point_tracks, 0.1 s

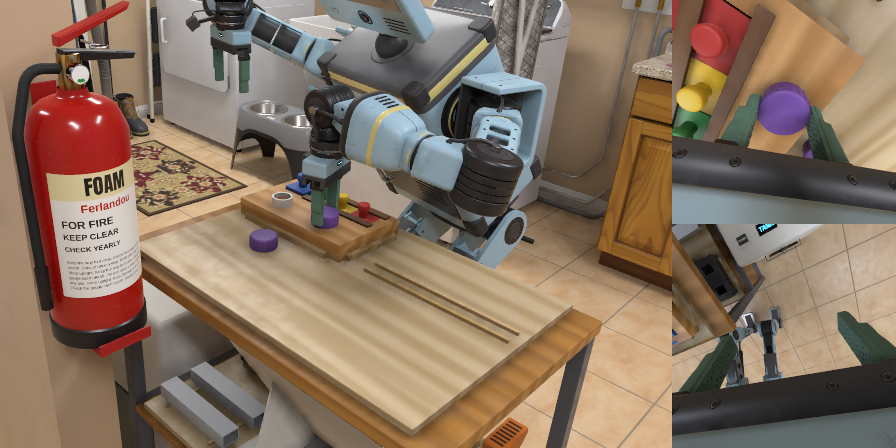R -242 -329 1569, -5 90 43, -58 -38 72, 110. L -21 -20 1286, -5 90 44, -44 37 -82, 50. Base. Camera 1415, 5 -90 -44
0: (229.3, 27.0, 1.517)
1: (243.8, 87.0, 1.523)
2: (217.4, 74.1, 1.616)
10: (326.9, 152.5, 1.233)
11: (315.4, 219.3, 1.257)
12: (332.1, 205.8, 1.314)
base: (0.000, 0.000, 0.000)

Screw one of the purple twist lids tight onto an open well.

0: (229.3, 27.2, 1.517)
1: (243.8, 87.1, 1.522)
2: (217.4, 74.2, 1.616)
10: (326.9, 153.0, 1.234)
11: (316.9, 218.8, 1.261)
12: (331.2, 207.5, 1.310)
